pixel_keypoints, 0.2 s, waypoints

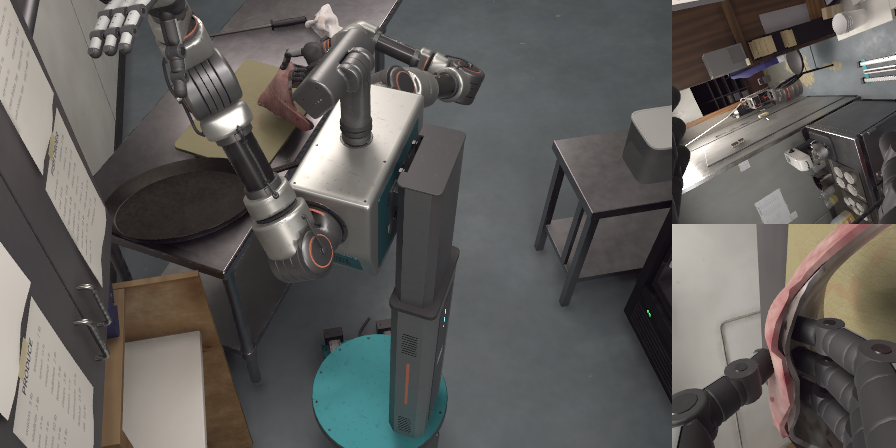R -144 -460 2148, -80 24 54, 56 61 56, 7, tips 0 -14 145, 23 10 146, 0 11 148, -23 8 147. L -247 -208 947, -4 98 -18, 38 18 91, 126, tips 0 76 145, 23 -74 147, 0 -74 147, -23 -74 147. Base. Camera 2362, -5 -65 -76

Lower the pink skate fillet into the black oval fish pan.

R476245495441268492445274490t500515493i500491497m500489496r500491496 L320144499 B500500500
